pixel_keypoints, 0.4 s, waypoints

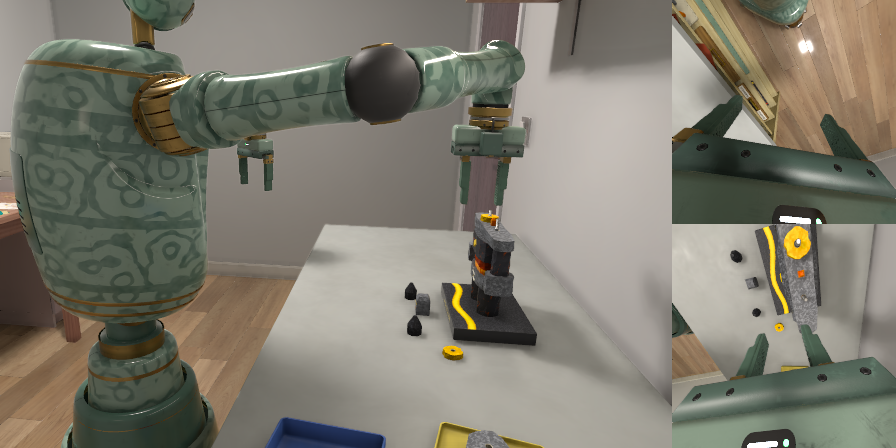R 251 -46 818, -2 96 26, 99 5 -10, 47. L -220 -113 1299, -2 96 26, -67 -21 72, 110. Base. Camera 422, 2 -96 -26

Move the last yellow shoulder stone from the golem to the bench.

R661360615636453610672455610 L418372500407432500433443500 B500500500
